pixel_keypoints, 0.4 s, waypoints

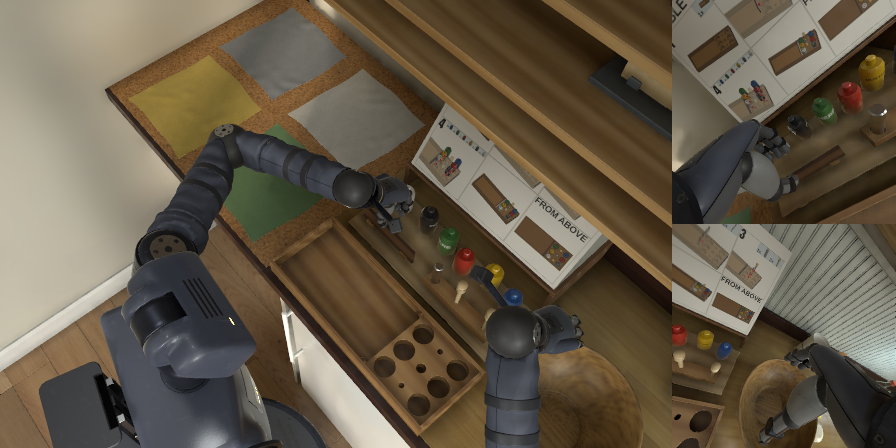R 330 195 1105, 0 50 87, 90 -38 22, 96, tips 15 -12 123, 21 106 124, 4 106 125, -13 107 122, -28 104 102. L 121 -16 1425, 0 50 86, -76 56 -32, 34, tips 15 -23 124, 21 -71 126, 4 -71 125, -12 -72 122, -28 -74 109. Base. Camera 1332, 0 -50 -87

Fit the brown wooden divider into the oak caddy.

R715630500 L557454517545506517561489515t500496499i500504499m500502499r500503500l501504500
